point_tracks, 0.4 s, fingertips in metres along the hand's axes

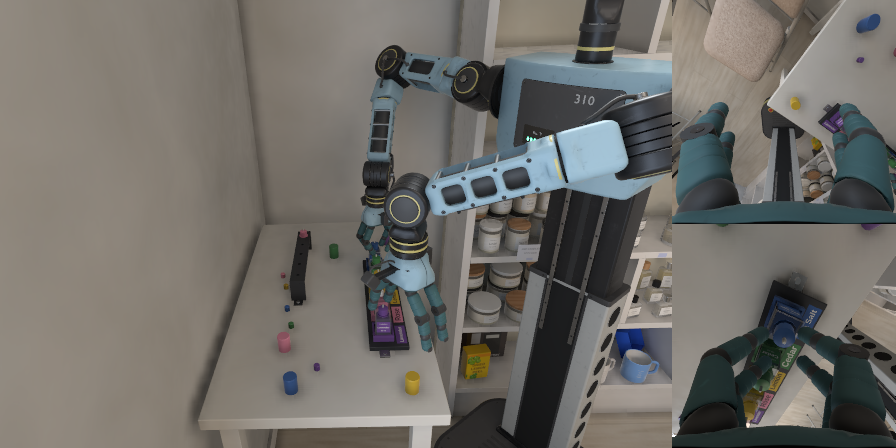R 118 64 1280, 5 89 46, 92 -21 32, 29, tips 19 -23 131, 19 22 131, -19 22 131, -19 -22 131. L 119 160 766, 4 89 46, -59 -35 73, 112, tips 19 66 131, 19 -66 131, -19 -66 131, -19 66 131. Base. Camera 741, -4 -89 -46
0: (376.1, 207.5, 1.225)
1: (368.6, 247.5, 1.272)
2: (383.9, 243.6, 1.288)
3 thumb: (0.019, -0.023, 0.131)
4 index: (0.019, 0.022, 0.131)
5 middle: (-0.019, 0.022, 0.131)
6 ring: (-0.019, -0.022, 0.131)
10: (407.0, 257.0, 0.710)
11: (379.3, 298.8, 0.813)
12: (433.9, 337.6, 0.718)
13 thumb: (0.019, 0.066, 0.131)
14 index: (0.019, -0.066, 0.131)
15 middle: (-0.019, -0.066, 0.131)
16 ring: (-0.019, 0.066, 0.131)
base: (0.000, 0.000, 0.000)

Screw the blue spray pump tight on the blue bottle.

0: (379.9, 205.0, 1.238)
1: (380.0, 247.0, 1.271)
2: (379.8, 238.5, 1.314)
6 ring: (-0.019, -0.022, 0.130)
10: (406.9, 257.1, 0.710)
11: (379.2, 298.9, 0.813)
12: (433.8, 337.7, 0.718)
